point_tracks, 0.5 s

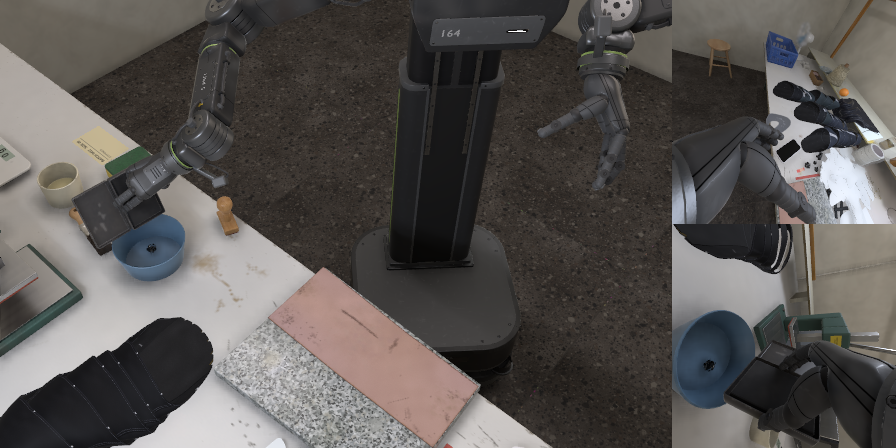R -366 -54 1352, -49 22 84, -68 52 -53, 63, tips 13 3 105, 20 75 106, 5 81 106, -8 36 47, -18 35 42. L 316 -90 963, -68 73 6, -72 -69 10, 81, tips 13 10 103, 18 -89 104, 3 -90 105, -11 -90 102, -24 -88 86. Camera 1108, -1 -67 -74
0: (157.2, 176.5, 1.251)
1: (157.0, 183.5, 1.374)
2: (120.8, 205.4, 1.330)
3: (0.013, 0.003, 0.105)
4: (0.020, 0.075, 0.106)
5: (0.005, 0.081, 0.106)
6: (-0.008, 0.036, 0.047)
7: (-0.018, 0.035, 0.042)
10: (635.9, 89.1, 0.956)
11: (543.8, 130.0, 0.968)
12: (600.7, 181.1, 0.958)
13: (0.013, 0.010, 0.103)
14: (0.018, -0.089, 0.104)
15: (0.003, -0.090, 0.105)
16: (-0.011, -0.090, 0.102)
17: (-0.024, -0.088, 0.086)

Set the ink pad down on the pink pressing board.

0: (197.2, 179.6, 1.216)
1: (197.7, 199.6, 1.335)
2: (168.5, 218.0, 1.299)
3: (0.016, 0.050, 0.093)
4: (0.018, 0.054, 0.105)
5: (0.005, 0.052, 0.100)
7: (-0.018, 0.035, 0.043)
10: (636.1, 89.4, 0.956)
11: (544.0, 130.2, 0.968)
12: (600.8, 181.4, 0.958)
